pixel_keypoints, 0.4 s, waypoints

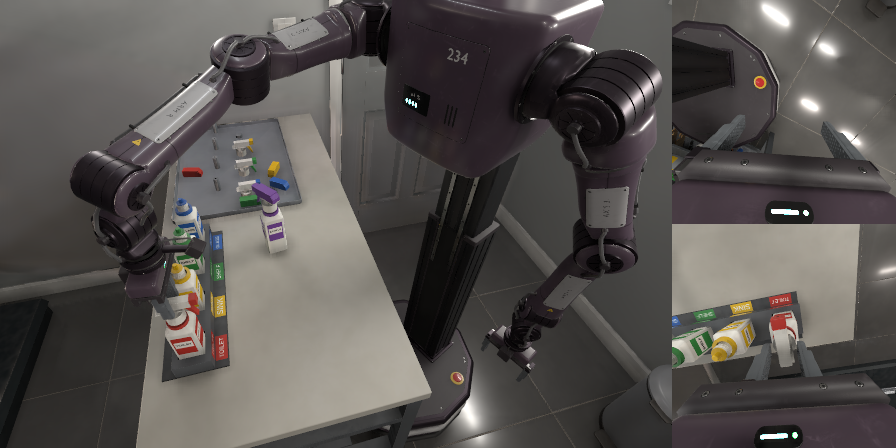R -310 147 686, 0 72 69, 16 68 -72, 36. L 495 411 1099, 1 72 70, 63 54 -56, 110. Base. Camera 1625, 0 -72 -69

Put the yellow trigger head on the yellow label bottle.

R300522444328574453322611450 L677674500 B500500500
